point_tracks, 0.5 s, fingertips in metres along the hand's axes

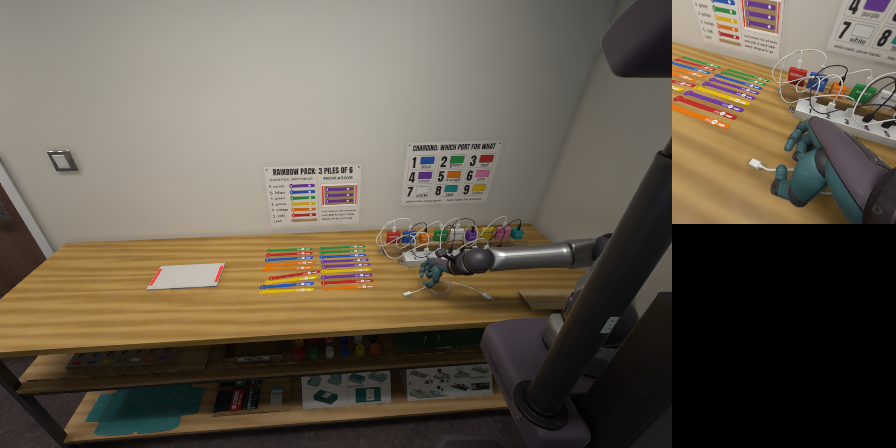R 310 206 1115, -46 78 43, -7 -51 85, 12, tips 17 28 107, 17 66 108, 6 44 74, -10 40 66, -21 39 60. Base. Camera 823, 0 -85 -52
0: (441.7, 256.0, 1.064)
1: (422.7, 283.4, 1.101)
2: (419.9, 277.5, 1.128)
3 thumb: (0.017, 0.028, 0.107)
4 index: (0.017, 0.066, 0.108)
5 middle: (0.006, 0.044, 0.074)
6 ring: (-0.010, 0.040, 0.066)
7 little: (-0.021, 0.039, 0.060)
base: (0.000, 0.000, 0.000)

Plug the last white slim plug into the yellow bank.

0: (420.2, 269.0, 1.076)
1: (407.8, 295.8, 1.128)
2: (407.6, 289.7, 1.155)
3 thumb: (0.017, 0.028, 0.106)
